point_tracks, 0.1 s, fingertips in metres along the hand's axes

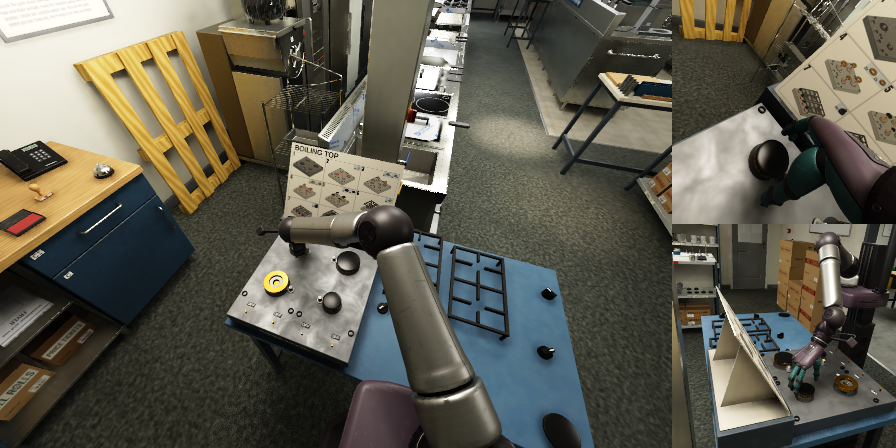R -142 69 972, 0 67 75, 0 -75 67, 89, tips 16 -6 124, 24 98 126, 6 97 126, -10 41 58, -22 40 54. Base. Camera 885, 0 -66 -75
0: (293.6, 219.9, 0.883)
1: (295.8, 253.4, 0.936)
2: (298.8, 230.3, 1.009)
3 thumb: (0.016, -0.006, 0.124)
4 index: (0.024, 0.098, 0.126)
5 middle: (0.006, 0.097, 0.126)
6 ring: (-0.010, 0.041, 0.058)
7 little: (-0.022, 0.040, 0.054)
base: (0.000, 0.000, 0.000)

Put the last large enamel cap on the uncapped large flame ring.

0: (305.2, 224.8, 0.853)
1: (306.7, 260.0, 0.904)
2: (309.2, 234.3, 0.981)
3 thumb: (0.015, -0.011, 0.123)
4 index: (0.024, 0.102, 0.126)
5 middle: (0.006, 0.104, 0.125)
6 ring: (-0.010, 0.041, 0.062)
7 little: (-0.022, 0.039, 0.056)
